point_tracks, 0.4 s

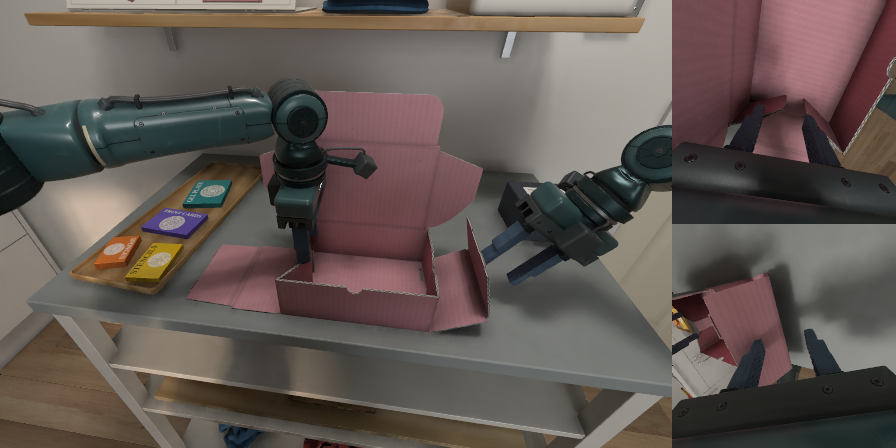R 242 60 460, -55 63 55, 82 52 23, 50. L -45 27 500, 0 75 66, -14 65 -75, 48. Base. Head 8 36. Camera 1216, 0 -81 -59
0: (582.7, 211.1, 0.394)
1: (484.4, 252.6, 0.452)
2: (518.2, 276.3, 0.468)
10: (300.9, 175.4, 0.421)
11: (301.9, 255.9, 0.475)
12: (310.8, 225.8, 0.526)
base: (0.000, 0.000, 0.000)
head: (0.139, 0.629)

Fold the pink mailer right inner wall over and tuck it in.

0: (559.4, 208.4, 0.398)
1: (457.2, 243.7, 0.451)
2: (503.0, 277.1, 0.475)
10: (300.8, 182.5, 0.430)
11: (301.5, 262.2, 0.480)
12: (310.3, 232.7, 0.532)
